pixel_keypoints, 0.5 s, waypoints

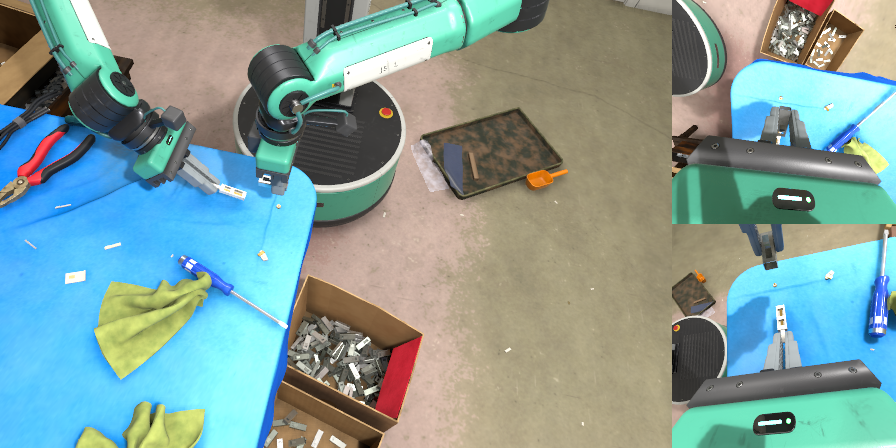R -214 -67 856, 58 53 62, -17 82 -55, 5. L -90 -68 816, -10 53 84, -17 82 -54, 16. Camera 1489, 11 -53 -84

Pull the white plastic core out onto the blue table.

R320383519376442516373455519 L444359501442443506445429495
